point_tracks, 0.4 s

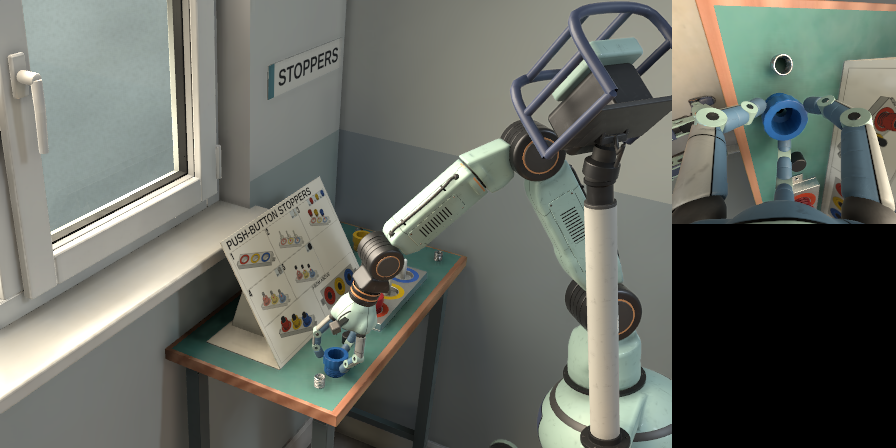R 2 272 1604, -33 84 43, -47 -54 70, 49, tips 0 -32 147, 29 17 147, -28 17 147. Base. Camera 997, 5 -89 -44
0: (356.2, 308.8, 1.553)
1: (344.0, 366.1, 1.580)
2: (328.3, 344.0, 1.628)
3: (0.000, -0.032, 0.147)
4: (0.029, 0.017, 0.147)
5: (-0.028, 0.017, 0.147)
base: (0.000, 0.000, 0.000)

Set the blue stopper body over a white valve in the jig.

0: (357.0, 306.0, 1.550)
1: (342.0, 360.5, 1.583)
2: (330.5, 343.9, 1.619)
3: (0.000, -0.024, 0.144)
4: (0.018, 0.009, 0.143)
5: (-0.016, 0.009, 0.143)
